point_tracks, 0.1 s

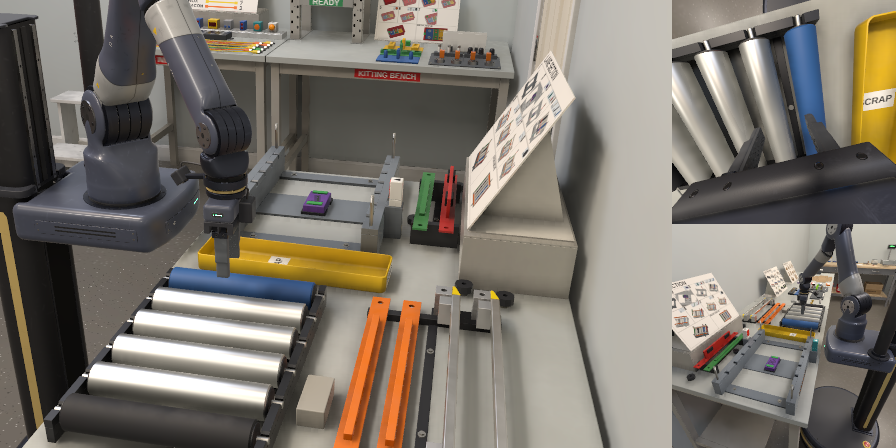R -180 60 1190, -3 91 42, 10 -41 91, 60. Base. Camera 666, 3 -91 -42
0: (225.1, 192.5, 1.140)
1: (221.5, 270.5, 1.154)
2: (233.0, 248.5, 1.226)
base: (0.000, 0.000, 0.000)

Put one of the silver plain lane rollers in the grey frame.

0: (225.9, 210.4, 1.127)
1: (220.8, 289.0, 1.139)
2: (235.3, 266.3, 1.212)
